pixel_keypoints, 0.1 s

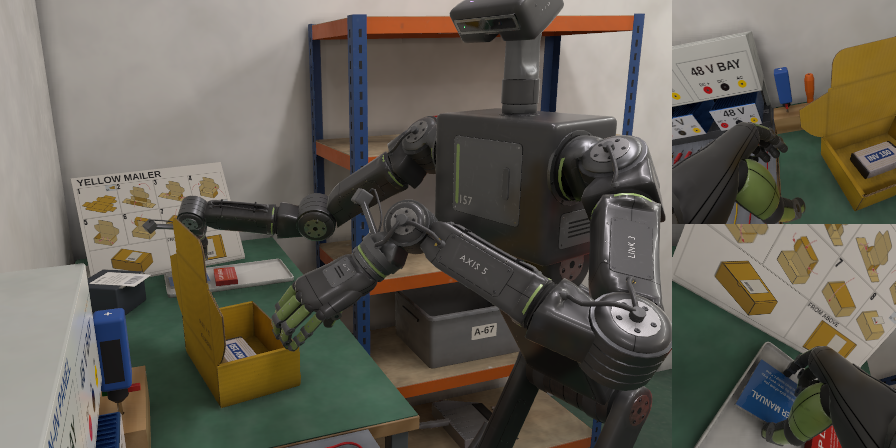R -383 137 1560, 2 96 27, -33 -24 91, 44, tips 15 6 125, 15 87 126, 6 44 69, -10 40 61, -21 40 55. L -45 151 900, -27 76 59, 87 -8 50, 63, tips 14 -8 124, 21 -86 125, 4 -86 125, -13 -87 121, -27 -89 109. Base. Camera 556, -3 -96 -27

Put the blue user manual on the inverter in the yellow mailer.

R349512500355582505352573496t500508500i500492500m500500497r500500498l500500498 L490562500494641501442654499t500499500i500500500m500501500r500501500l500500500 B500500500
